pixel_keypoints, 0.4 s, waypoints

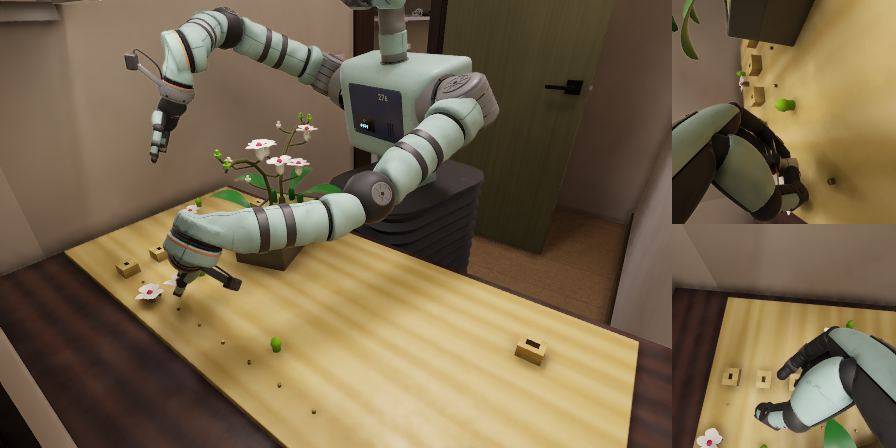R -357 -137 729, -15 97 -21, -42 13 90, 17, tips 13 19 105, 12 61 105, 6 36 62. L -285 115 678, -52 77 37, 10 48 -87, 4, tips 15 -26 90, 15 -48 92, 6 -37 57. Base. Camera 474, -3 -87 -49

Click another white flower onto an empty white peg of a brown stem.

R334313500319389496319400503t500500500i500500500m500500500 L371508484344588489346579482t500499499i500503499m500500500 B500500500
